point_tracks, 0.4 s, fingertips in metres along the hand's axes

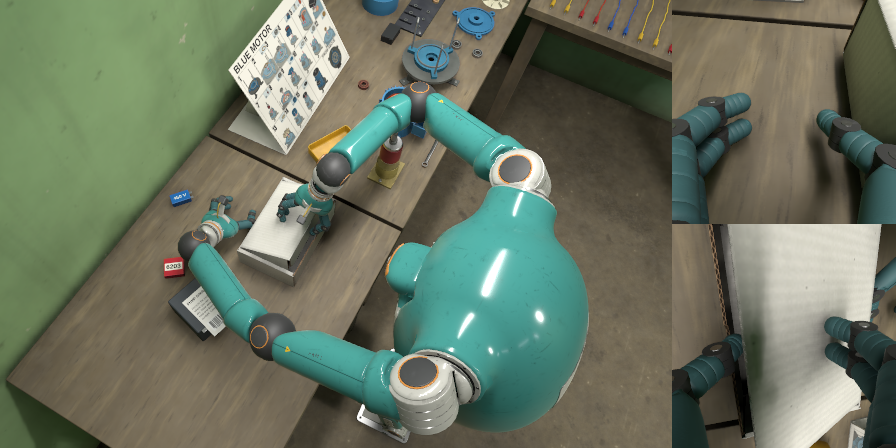R -89 -3 1323, -36 47 81, -86 -50 -9, 63, tips 0 -39 146, 12 40 146, -12 41 146. L -254 -40 1417, 27 -39 88, 92 39 -11, 52, tips 0 35 146, 12 -34 147, -12 -34 146. Base. Camera 2086, 5 -46 -89
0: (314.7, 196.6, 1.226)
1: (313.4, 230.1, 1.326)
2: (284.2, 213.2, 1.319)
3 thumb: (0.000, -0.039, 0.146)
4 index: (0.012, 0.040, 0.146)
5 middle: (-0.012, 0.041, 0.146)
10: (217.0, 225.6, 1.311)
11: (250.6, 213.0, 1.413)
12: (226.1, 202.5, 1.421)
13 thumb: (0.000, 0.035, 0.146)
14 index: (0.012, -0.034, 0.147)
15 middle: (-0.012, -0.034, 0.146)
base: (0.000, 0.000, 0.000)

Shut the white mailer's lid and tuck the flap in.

0: (315.8, 198.1, 1.231)
1: (311.4, 229.6, 1.331)
2: (287.5, 215.5, 1.324)
3 thumb: (0.000, -0.035, 0.145)
5 middle: (-0.012, 0.040, 0.147)
10: (217.1, 225.6, 1.312)
11: (250.8, 213.0, 1.413)
12: (225.9, 202.4, 1.422)
13 thumb: (0.000, 0.037, 0.145)
